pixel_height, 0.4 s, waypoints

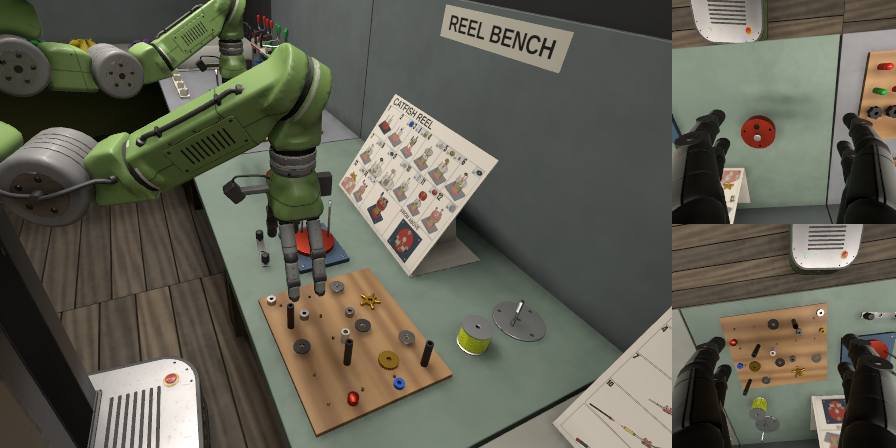R -42 389 465, 0 100 0, -33 0 94, 126, tips 18 -74 147, 18 74 147, -18 74 147, -18 -74 147. L -252 388 1076, 0 100 0, -33 0 94, 126, tips 18 74 147, 18 -74 147, -18 -74 147, -18 74 147. Base. Camera 588, 3 57 82, 100 -6 0

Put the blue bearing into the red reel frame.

R293255199500500500500 L236110199500500500500 B555479507
